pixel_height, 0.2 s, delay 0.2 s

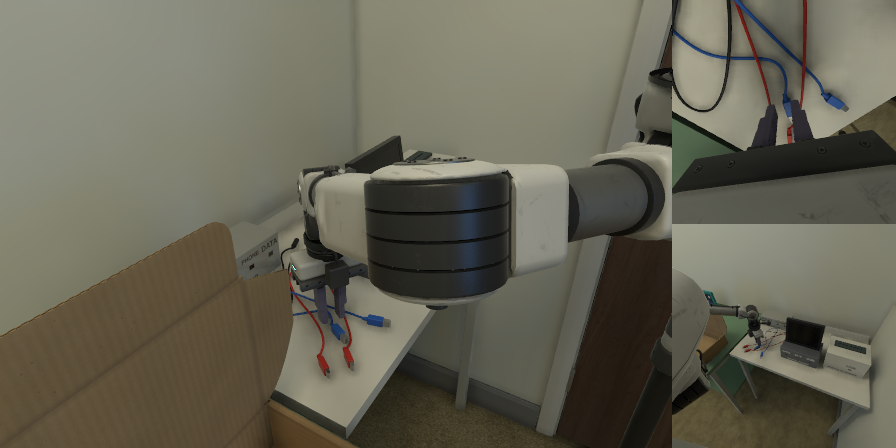R -28 478 592, 1 100 -1, 91 0 42, 20. Base. Camera 520, -2 46 89, 100 4 0

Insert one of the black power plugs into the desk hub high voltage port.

R308267082500521500508 B500500500
